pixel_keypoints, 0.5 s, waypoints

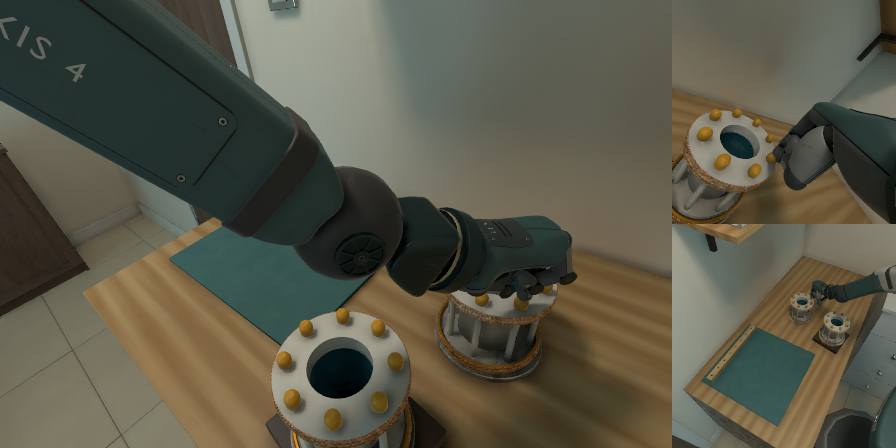R 196 72 352, 45 64 62, 87 -46 -16, 0, tips 21 44 80, 17 46 124, 6 44 74. Base. Camera 425, -13 -81 -57

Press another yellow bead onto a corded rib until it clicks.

R701454521702578517719565518t500500500i500501501m500500500 B501500500
